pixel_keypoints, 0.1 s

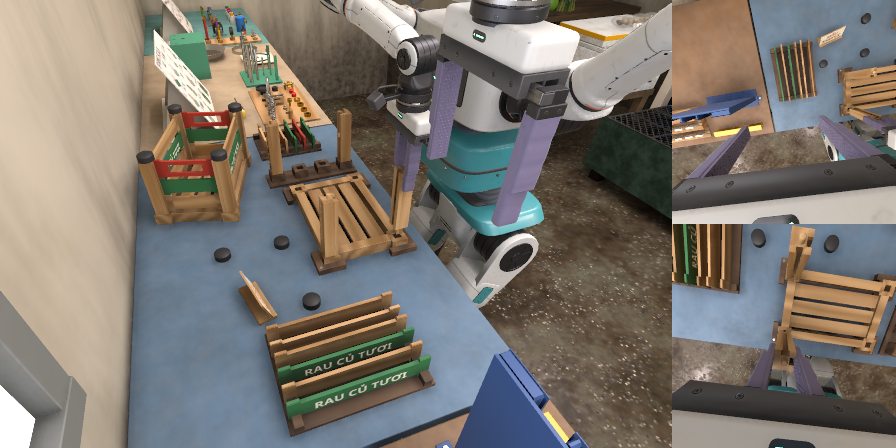R 146 -94 869, 1 77 64, -33 -60 73, 31. L 149 -53 457, 1 77 64, -31 -60 73, 128. Base. Camera 667, -1 -77 -64

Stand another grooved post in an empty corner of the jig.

R571363507570446511561432502 L656268500 B500500500
